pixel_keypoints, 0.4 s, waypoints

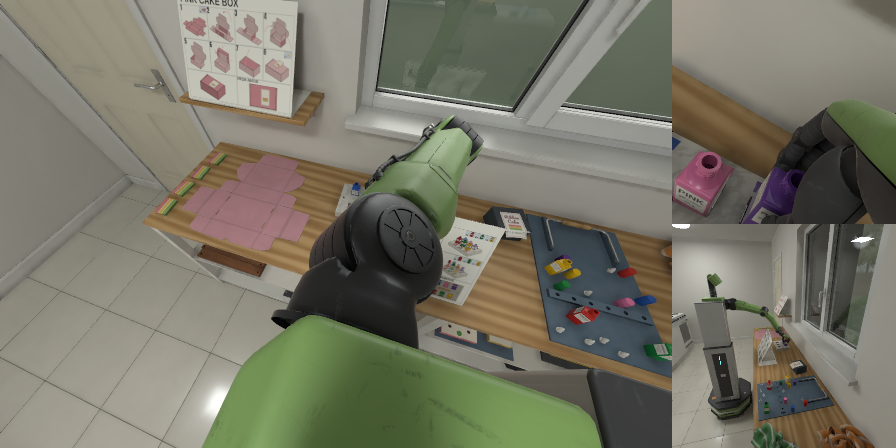R 213 -145 943, -14 53 84, 27 -79 55, 29, tips 15 25 124, 23 69 125, 6 69 125, -10 44 56. Base. Head -72 56. Camera 1541, 0 -56 -83

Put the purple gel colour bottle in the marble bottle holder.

R559423513547456520549448509t505543479i497476491m499478490r500499500 B500500500
